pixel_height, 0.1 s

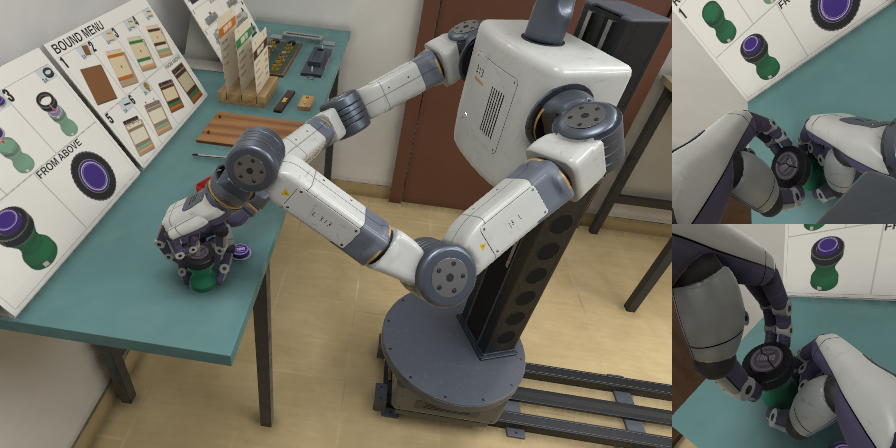R -187 585 558, 2 67 -74, -100 0 -2, 24, tips 14 20 124, 14 73 125, 6 45 63, -10 43 56, -22 41 51. L -188 526 553, 0 100 0, 100 0 1, 45, tips 15 -16 124, 24 -76 126, 6 -76 125, -10 -40 62, -21 -40 56. Base. Camera 599, 4 63 78, 100 -7 0

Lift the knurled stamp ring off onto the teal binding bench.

R202277013500500500485t503536488i507463486m500499500r500500500l500500500 L196252074500441500485t502483497i499510499m500509498r500500497l501501499
